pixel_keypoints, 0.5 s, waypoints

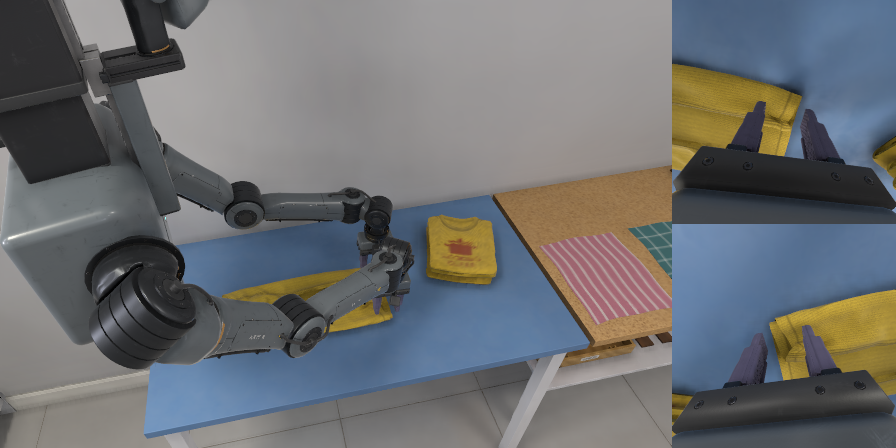R 137 225 1299, -3 74 67, -98 10 -16, 46. L 108 123 1411, -3 74 67, 98 -11 16, 46. Base. Camera 1895, -4 -73 -68

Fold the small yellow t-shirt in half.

R554584510561625510537630510 L539522508
